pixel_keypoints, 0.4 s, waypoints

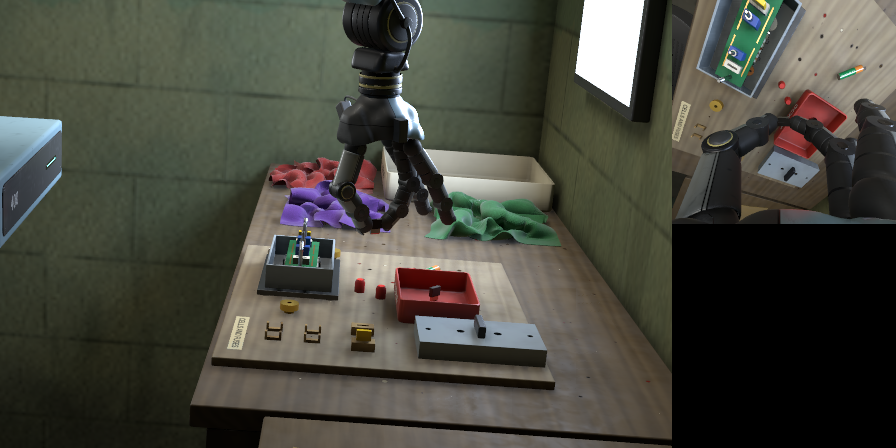R 57 -10 1589, -2 96 29, 88 -12 46, 14, tips 0 -20 176, 30 99 175, 0 17 177, -30 102 174. Camera 1326, 7 -96 -26

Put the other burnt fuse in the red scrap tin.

R606401494597527496605522496t500509496i500500500m500485494r500498501
